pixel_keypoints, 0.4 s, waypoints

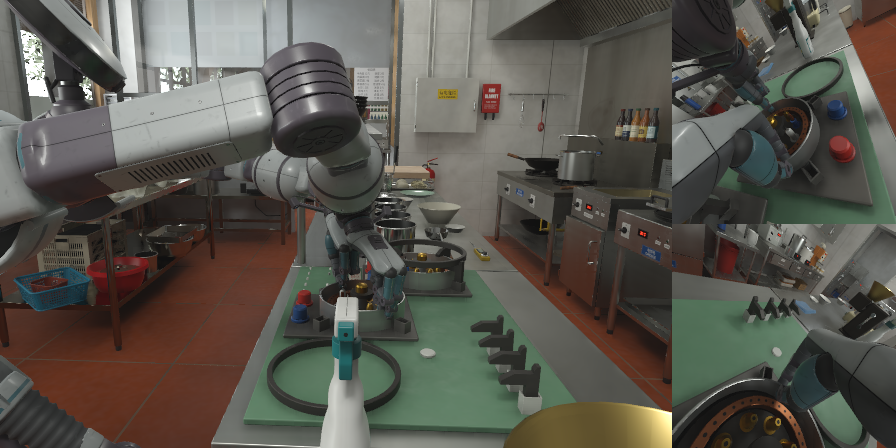R 103 181 990, 0 98 20, 46 18 -87, 0, tips 22 48 153, 26 66 154, 9 56 78. L 16 140 1157, 0 98 21, -47 -18 86, 0, tips 22 -48 152, 26 -67 155, 8 -56 78. Camera 466, 1 -97 -22

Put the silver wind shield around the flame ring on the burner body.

R559528481555609482560614481t500498500i500502500m500500500 L496497495495566495497570495t500502500i500498500m500500500
